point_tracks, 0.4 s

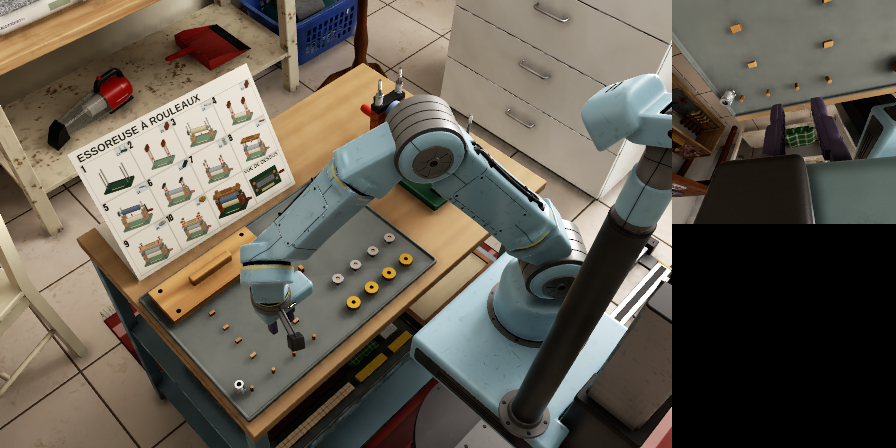R -110 185 1211, 0 62 78, 74 -52 42, 27. Base. Camera 1168, 0 -62 -78
0: (269.3, 288.7, 1.117)
1: (264.2, 332.4, 1.201)
2: (284.4, 317.2, 1.221)
base: (0.000, 0.000, 0.000)

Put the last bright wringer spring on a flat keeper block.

0: (233.6, 333.2, 1.098)
1: (230.5, 374.7, 1.181)
2: (251.6, 358.6, 1.201)
